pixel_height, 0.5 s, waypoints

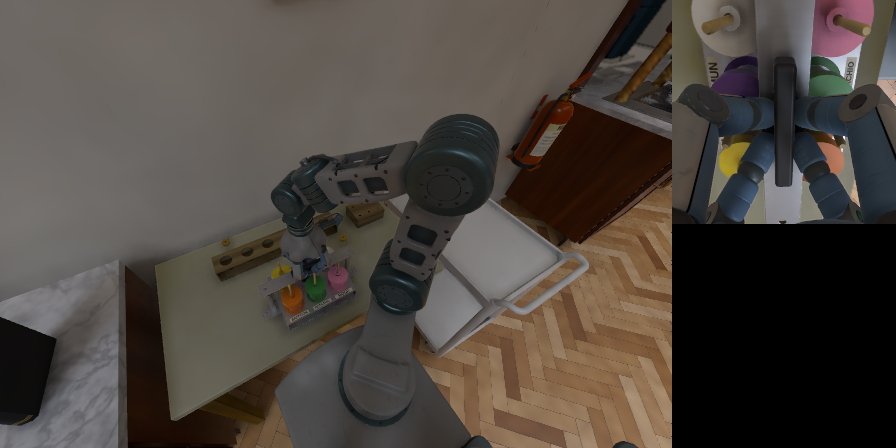R -76 601 370, 2 100 -1, -27 -1 -96, 18, tips 0 -19 157, 19 0 157, 0 19 157, -19 0 156. Base. Camera 754, 0 76 65, 100 0 0

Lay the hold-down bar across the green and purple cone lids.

R307266148499500499485t500516492i473500484m501475486r524500486 B500500500
